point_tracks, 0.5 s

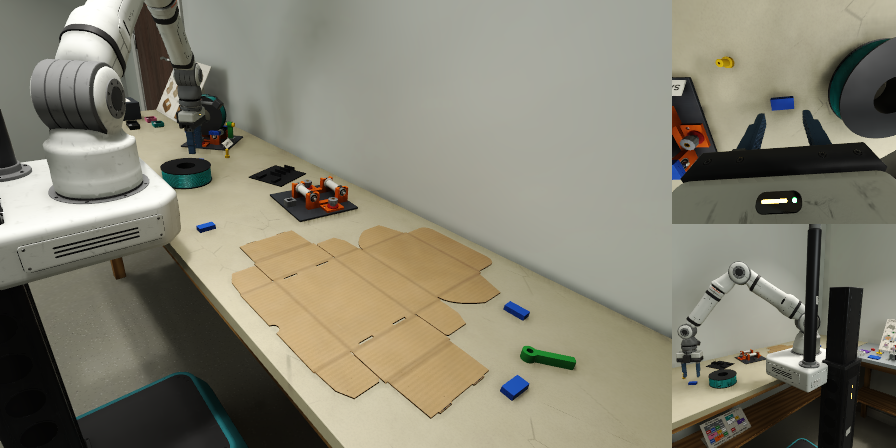R -455 -248 1337, -6 89 46, -3 46 -89, 53. Base. Camera 1294, 5 -89 -46
0: (190.6, 108.6, 1.282)
1: (198.1, 143.1, 1.369)
2: (190.6, 149.6, 1.305)
base: (0.000, 0.000, 0.000)

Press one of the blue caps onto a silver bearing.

0: (192.9, 112.8, 1.289)
1: (200.3, 146.7, 1.377)
2: (193.0, 153.4, 1.312)
